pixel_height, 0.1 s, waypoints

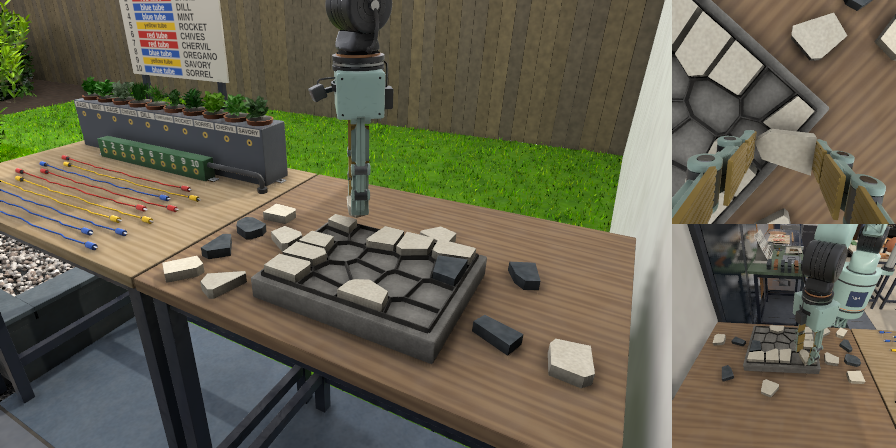R 38 355 843, 0 100 0, -4 0 100, 65. Camera 472, -1 44 90, 100 2 0

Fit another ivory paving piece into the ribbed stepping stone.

R349197117499461501490
